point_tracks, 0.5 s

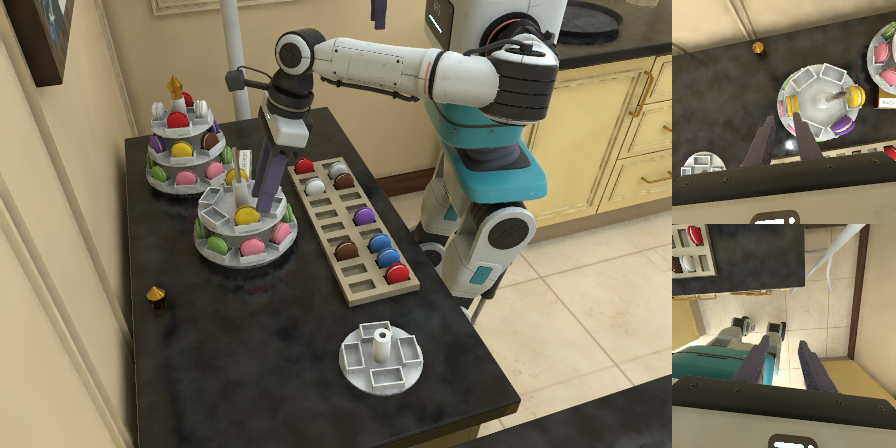R 101 -492 1303, 1 77 64, -10 -63 77, 50. L -125 -44 917, -30 78 55, -27 -62 74, 31. Base. Camera 707, -1 -77 -64
0: (379.2, -34.9, 1.227)
1: (379.3, 23.8, 1.277)
2: (374.6, 13.7, 1.330)
10: (277.9, 135.2, 0.851)
11: (258.4, 188.4, 0.935)
12: (263.6, 206.0, 0.898)
base: (0.000, 0.000, 0.000)

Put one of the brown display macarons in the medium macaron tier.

0: (379.2, -34.8, 1.227)
1: (379.3, 23.8, 1.276)
2: (374.6, 13.8, 1.330)
10: (340.5, 156.1, 0.873)
11: (316.0, 206.9, 0.956)
12: (324.1, 224.6, 0.919)
